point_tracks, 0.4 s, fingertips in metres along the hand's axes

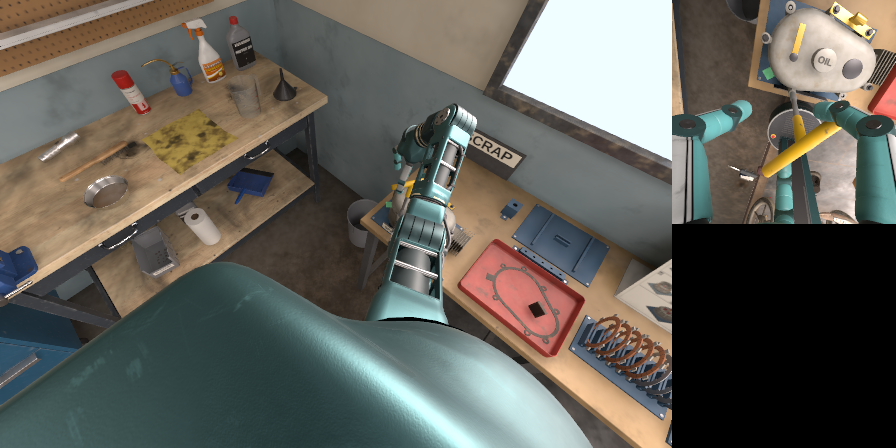R 207 -136 790, 0 51 86, 50 74 -44, 79, tips 0 -47 153, 38 22 152, -46 26 153. Base. Camera 889, 0 -52 -86
0: (417.3, 144.1, 0.687)
1: (396.4, 164.7, 0.812)
2: (417.6, 187.5, 0.768)
3 thumb: (0.000, -0.047, 0.153)
4 index: (0.038, 0.022, 0.152)
5 middle: (-0.046, 0.026, 0.153)
base: (0.000, 0.000, 0.000)

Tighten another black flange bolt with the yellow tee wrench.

0: (420.9, 143.8, 0.688)
1: (406.9, 163.0, 0.816)
2: (413.0, 188.8, 0.766)
3 thumb: (0.000, -0.046, 0.153)
4 index: (0.044, 0.025, 0.153)
5 middle: (-0.037, 0.021, 0.152)
